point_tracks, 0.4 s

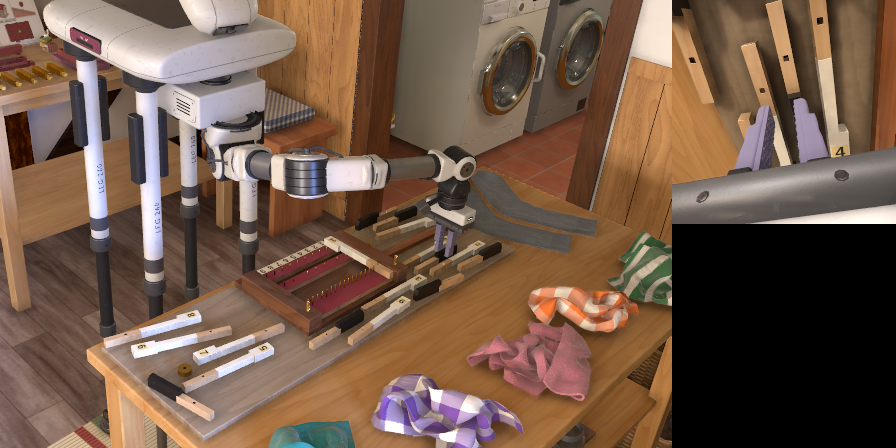R 255 58 1916, -7 86 50, -71 -40 58, 20. Base. Camera 1043, 7 -86 -50
0: (450.2, 203.1, 1.856)
1: (449.7, 251.1, 1.904)
2: (436.4, 244.1, 1.928)
base: (0.000, 0.000, 0.000)

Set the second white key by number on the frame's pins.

0: (462.1, 201.3, 1.858)
1: (461.3, 249.3, 1.906)
2: (447.9, 242.4, 1.930)
